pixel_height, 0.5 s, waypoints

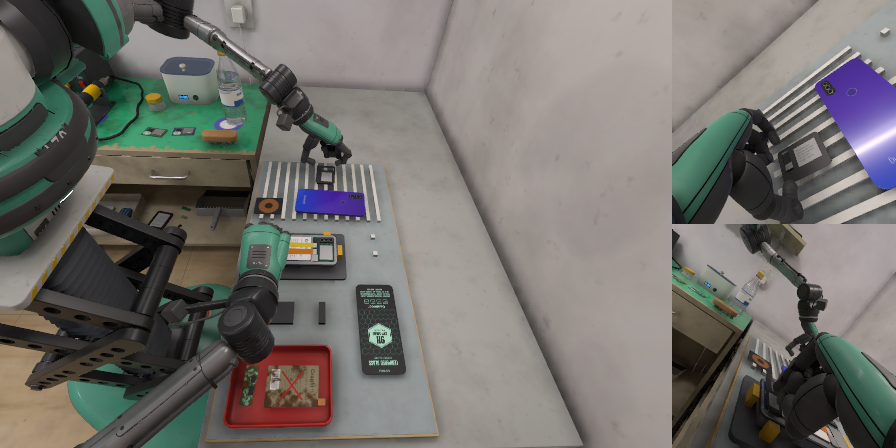R -108 477 358, -2 77 64, -1 -64 77, 0, tips 21 44 80, 17 48 125, 6 44 74, -10 40 66, -22 39 60. L 4 497 628, 0 100 -1, -100 0 -4, 30, tips 16 -16 107, 16 -78 108, 6 -44 74, -10 -40 66, -22 -39 59. Base. Camera 538, 5 75 66, 100 -6 0

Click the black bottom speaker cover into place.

R262243060500500500500t501500500i500500500m500500500r500500500l500500500 L324166032501501499501t500500500i500500500m500500499r500500500l500500500 B500500500
